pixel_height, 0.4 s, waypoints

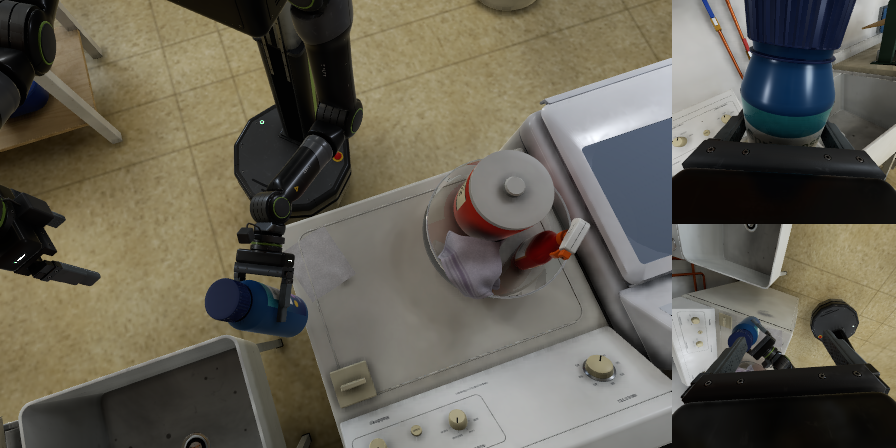R -395 598 115, 18 98 -7, -64 17 75, 110. L -165 849 33, -10 14 -98, -92 36 15, 93. Camera 1049, -2 97 24, 100 2 0

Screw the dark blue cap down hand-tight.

R109261372488497476484 L227302192500528482490
